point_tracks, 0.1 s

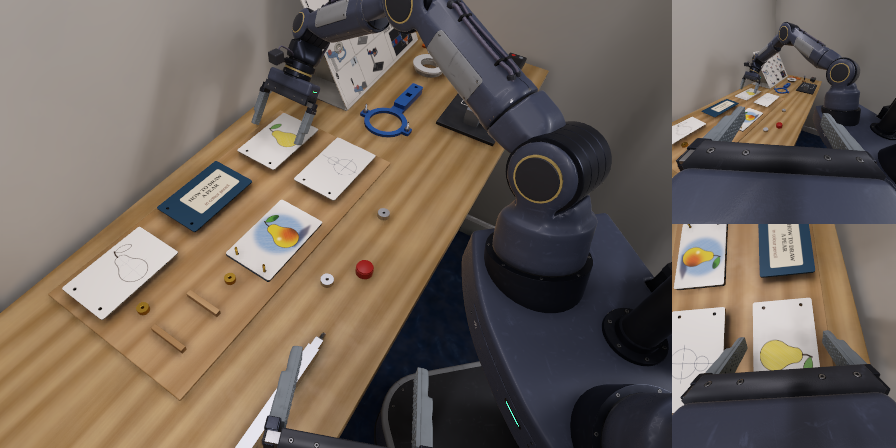R -131 -213 1044, -37 88 28, -83 -45 33, 110. L 20 142 443, 15 -66 74, 99 16 -6, 110. Base. Camera 731, 4 -63 -77
0: (295.1, 76.0, 1.010)
1: (299.9, 139.4, 1.022)
2: (254.2, 117.1, 1.065)
10: (337.6, 512.8, 0.354)
11: (424.3, 384.3, 0.439)
12: (289.5, 360.0, 0.447)
base: (0.000, 0.000, 0.000)

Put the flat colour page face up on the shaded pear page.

0: (295.3, 81.0, 1.020)
1: (300.1, 143.8, 1.032)
2: (254.7, 121.5, 1.075)
10: (337.6, 512.5, 0.354)
11: (424.3, 384.2, 0.439)
12: (289.5, 359.7, 0.447)
